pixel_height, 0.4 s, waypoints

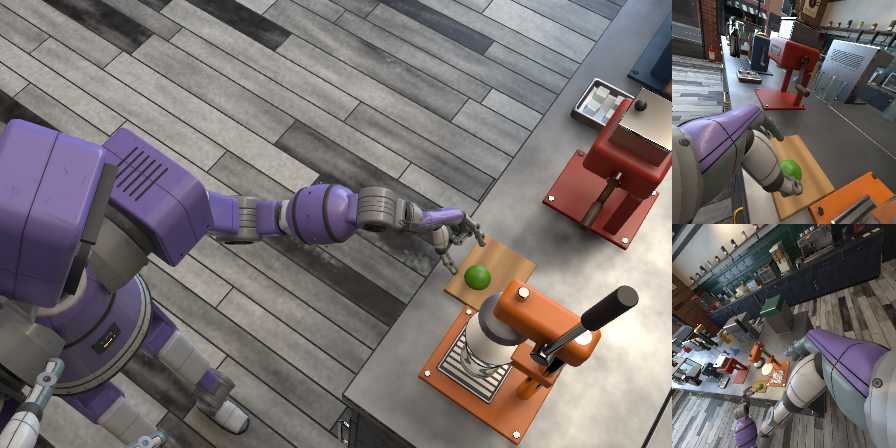R -220 632 135, 37 51 78, 80 25 -55, 96, tips 15 -12 123, 21 106 124, 4 106 125, -13 107 122. L 253 1202 555, 53 66 -53, -70 0 -71, 46, tips 15 -5 125, 15 -89 126, 6 -44 74, -10 -40 66. Camera 1294, 0 89 46, 100 0 0

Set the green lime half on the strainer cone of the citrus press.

R101407662 L465249082500496501507t500505500i500496500m500500500r500500500
